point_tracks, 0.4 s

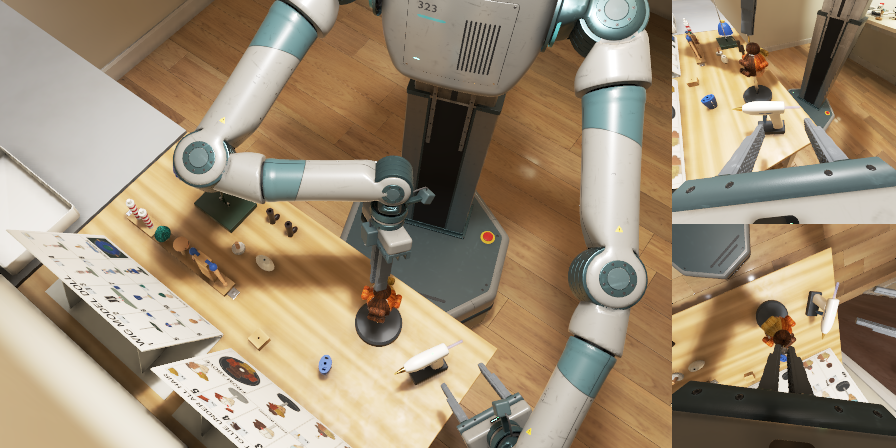R 87 116 1298, -5 74 67, 36 64 -68, 12. L 258 312 1268, -22 -34 91, 88 -47 3, 73. Base. Camera 1423, -3 -47 -88
0: (383.6, 236.9, 1.218)
1: (374.3, 274.3, 1.309)
2: (380.7, 285.4, 1.287)
10: (490.7, 417.2, 1.158)
11: (484.8, 368.5, 1.269)
12: (443.8, 391.1, 1.267)
base: (0.000, 0.000, 0.000)

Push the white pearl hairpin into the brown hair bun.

0: (386.5, 237.3, 1.224)
1: (377.5, 275.3, 1.313)
2: (382.9, 284.7, 1.294)
10: (490.8, 417.2, 1.158)
11: (484.8, 368.5, 1.269)
12: (443.8, 391.1, 1.267)
